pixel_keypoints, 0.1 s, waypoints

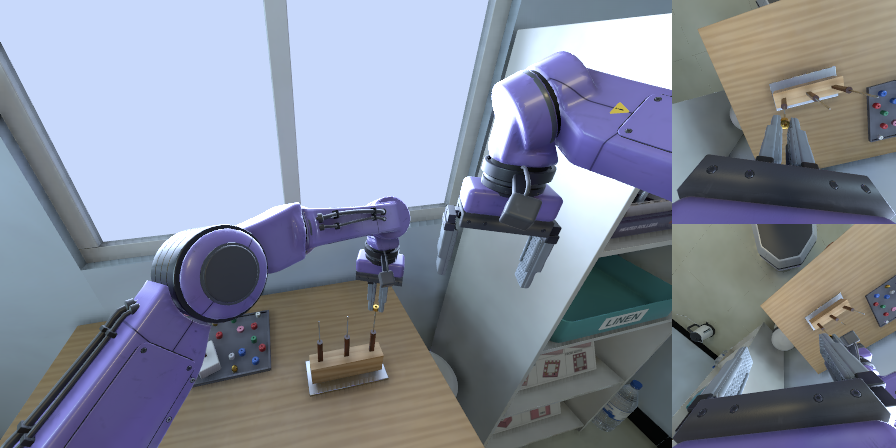R 202 61 386, 0 86 51, -97 -13 21, 94. L 91 177 626, -1 90 43, -97 -11 20, 12. Base. Camera 699, 0 -86 -51

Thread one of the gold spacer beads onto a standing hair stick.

R672445500 L543569531534632526542634530 B500500500
